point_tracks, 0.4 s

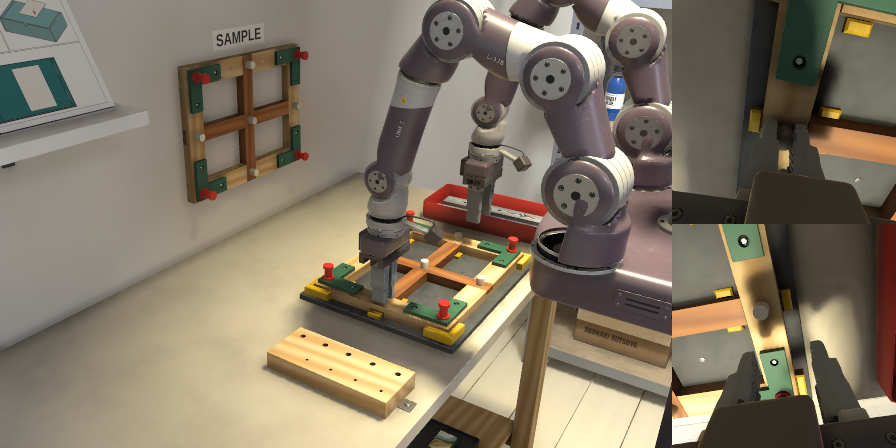R 303 -24 1455, -2 92 40, 56 -32 76, 46. L 85 124 1236, -1 92 40, 56 -33 76, 14. Base. Camera 647, 2 -91 -40
0: (483.7, 157.7, 1.407)
1: (471.5, 216.5, 1.430)
2: (483.9, 206.8, 1.480)
10: (384.7, 231.2, 1.188)
11: (386.9, 288.1, 1.249)
12: (377.3, 295.6, 1.223)
base: (0.000, 0.000, 0.000)

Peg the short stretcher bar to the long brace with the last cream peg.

0: (483.9, 157.7, 1.407)
1: (471.6, 216.5, 1.430)
2: (484.1, 206.7, 1.480)
10: (385.0, 231.1, 1.188)
11: (389.3, 286.2, 1.255)
12: (375.2, 297.4, 1.217)
